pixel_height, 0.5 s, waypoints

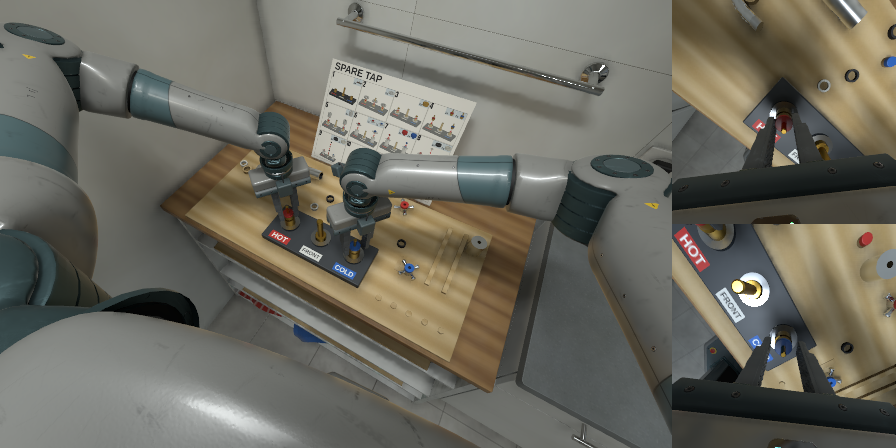R 48 660 371, 0 100 0, 93 0 37, 42. L -126 660 470, 0 100 0, 93 0 37, 27. Base. Head 24 56. Camera 740, 0 83 55, 100 0 0

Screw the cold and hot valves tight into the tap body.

R355245080500522500471 L287212079500521500486 B500500500
